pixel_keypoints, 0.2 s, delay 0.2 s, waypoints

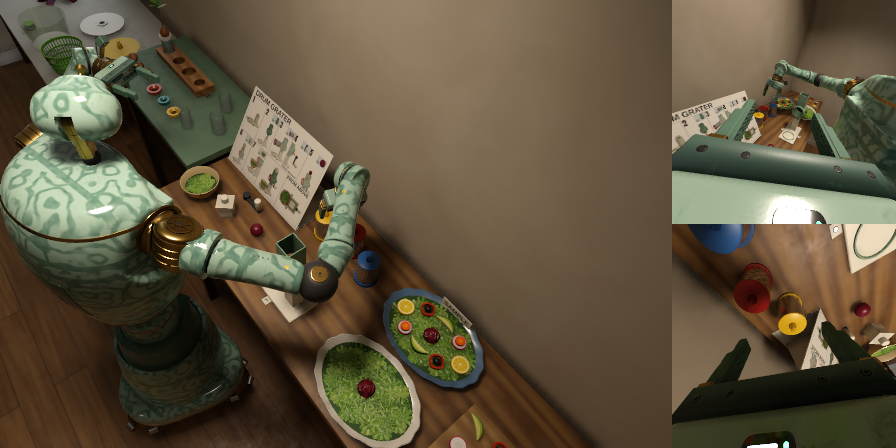R 11 -41 1356, -14 34 93, -94 24 -23, 100. L -527 -378 1280, 89 40 -22, -46 70 -55, 78. Base. Camera 1275, 5 -60 -80

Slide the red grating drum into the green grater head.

R512456505524474504486488504 L275273499297309499321280500 B500501500
